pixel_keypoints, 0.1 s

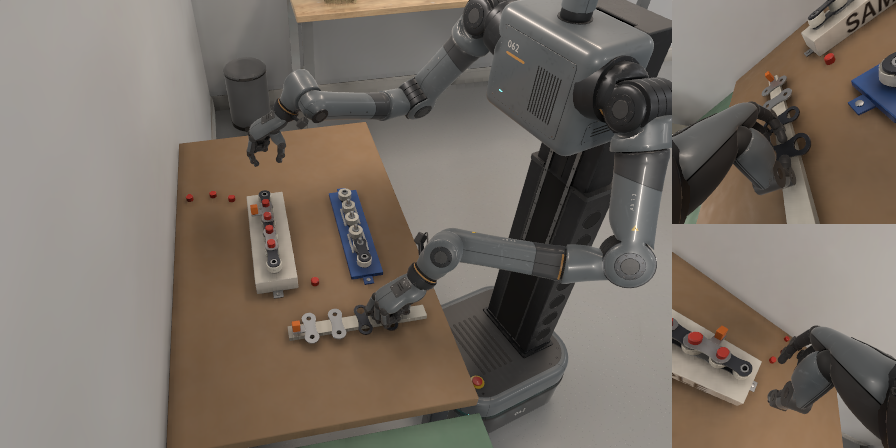R -182 -173 1431, 2 71 70, -100 7 -5, 27, tips 17 16 123, 26 76 125, 6 44 75, -13 40 67. L 119 212 1224, 1 73 69, 94 -25 24, 9, tips 17 -28 107, 25 -63 109, 6 -44 72, -13 -40 64. Base. Camera 1012, -2 -72 -69

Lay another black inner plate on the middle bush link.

R426344500439400500422402500t500500500i500501500m500500500r500500499 L554585498555634497547639499t501498499i500504498m500500498r500500498 B500500500
